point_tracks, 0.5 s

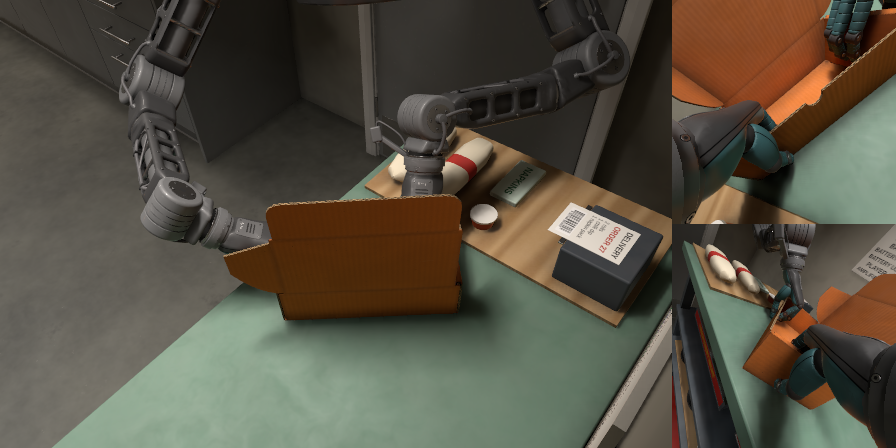R -80 77 967, 34 68 65, 94 -21 -26, 20, tips 15 34 123, 21 69 125, 4 70 124, -12 70 121. L 130 35 997, 8 63 77, 13 -77 62, 0, tips 16 -37 124, 21 -49 125, 5 -48 123, -13 -47 122. Base. Camera 1608, -8 -67 -74
0: (257.3, 220.0, 0.889)
1: (276.7, 270.9, 0.973)
2: (298.6, 266.4, 0.962)
3: (0.015, 0.034, 0.123)
4: (0.021, 0.069, 0.125)
5: (0.004, 0.070, 0.124)
6: (-0.012, 0.070, 0.121)
10: (411.8, 196.8, 0.905)
11: (410.5, 238.5, 1.003)
12: (409.9, 247.7, 0.991)
13: (0.016, -0.037, 0.124)
14: (0.021, -0.049, 0.125)
15: (0.005, -0.048, 0.123)
16: (-0.013, -0.047, 0.122)
base: (0.000, 0.000, 0.000)

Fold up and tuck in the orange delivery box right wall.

0: (262.8, 218.5, 0.888)
1: (282.2, 269.2, 0.971)
2: (295.9, 266.8, 0.965)
3: (0.019, 0.065, 0.109)
4: (0.020, 0.052, 0.120)
5: (0.004, 0.064, 0.122)
6: (-0.012, 0.067, 0.120)
10: (411.7, 200.3, 0.913)
11: (410.9, 240.7, 1.012)
12: (410.3, 249.9, 1.000)
13: (0.020, -0.072, 0.106)
14: (0.019, -0.028, 0.114)
15: (0.004, -0.043, 0.120)
16: (-0.013, -0.047, 0.121)
